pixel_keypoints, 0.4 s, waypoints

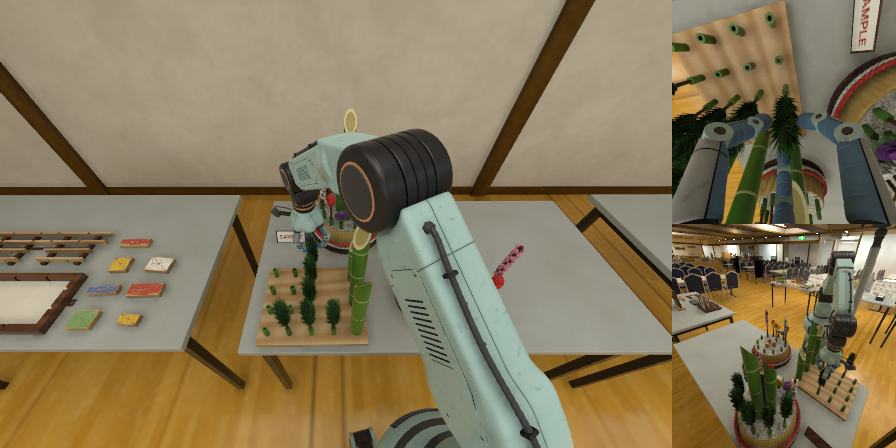R -78 59 778, 4 70 71, 66 -55 51, 38, tips 0 -25 147, 23 13 147, -25 15 147. Base. Camera 817, 0 -68 -73

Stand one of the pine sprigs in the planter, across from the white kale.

R469482494469531502478520489t500513494i482490491m518490492
